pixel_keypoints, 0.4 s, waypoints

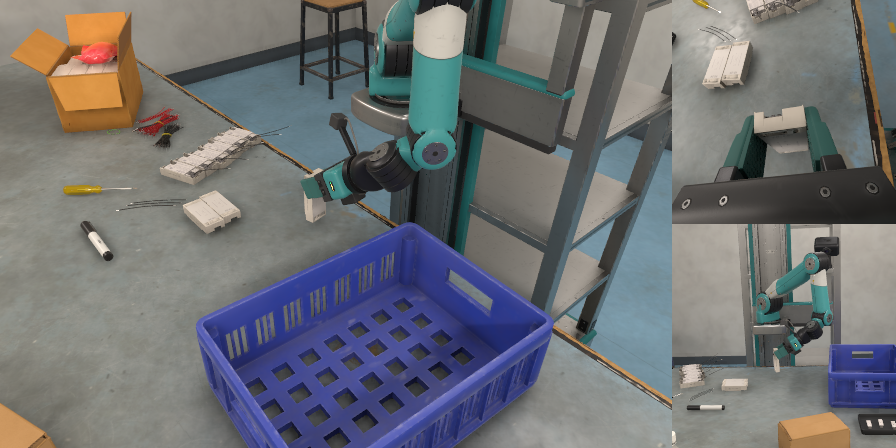R -34 -78 1021, -67 9 73, 64 -42 64, 40. Camera 1394, -1 -81 -59

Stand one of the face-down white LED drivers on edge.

R532427504484442516490436491
